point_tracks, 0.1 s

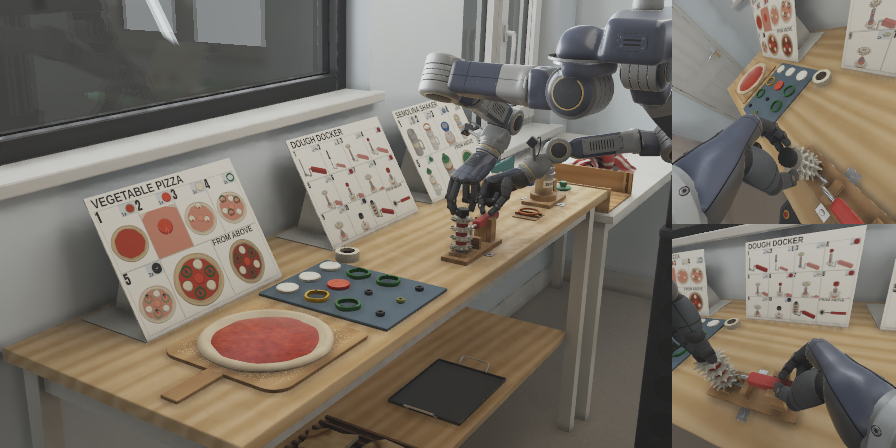R 390 -34 2152, -39 87 -30, -82 -18 55, 0, tips 16 38 123, 16 59 124, 7 44 65, -10 43 57, -22 42 52. L 309 -38 2029, 0 95 31, 80 -19 57, 36, tips 15 -21 125, 23 -73 126, 7 -72 125, -10 -40 66, -21 -39 60. Base. Camera 713, 0 -95 -31
0: (502.5, 169.9, 2.188)
1: (490.8, 210.6, 2.147)
2: (483.6, 209.3, 2.158)
3: (0.016, 0.038, 0.123)
4: (0.016, 0.059, 0.124)
5: (0.007, 0.044, 0.065)
6: (-0.010, 0.043, 0.057)
7: (-0.022, 0.042, 0.052)
10: (465.2, 158.9, 1.992)
11: (471.0, 205.2, 2.046)
12: (454.4, 209.4, 2.013)
13: (0.015, -0.021, 0.125)
14: (0.023, -0.073, 0.126)
15: (0.007, -0.072, 0.125)
16: (-0.010, -0.040, 0.066)
17: (-0.021, -0.039, 0.060)
base: (0.000, 0.000, 0.000)

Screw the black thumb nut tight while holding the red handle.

0: (502.5, 170.1, 2.188)
1: (490.8, 210.9, 2.147)
2: (483.7, 209.6, 2.158)
3: (0.015, 0.041, 0.122)
4: (0.016, 0.057, 0.124)
5: (0.006, 0.044, 0.066)
6: (-0.010, 0.043, 0.058)
7: (-0.021, 0.042, 0.052)
10: (464.9, 158.9, 1.992)
11: (470.7, 205.3, 2.045)
12: (454.4, 209.3, 2.014)
13: (0.016, -0.022, 0.125)
14: (0.023, -0.071, 0.126)
17: (-0.022, -0.039, 0.059)
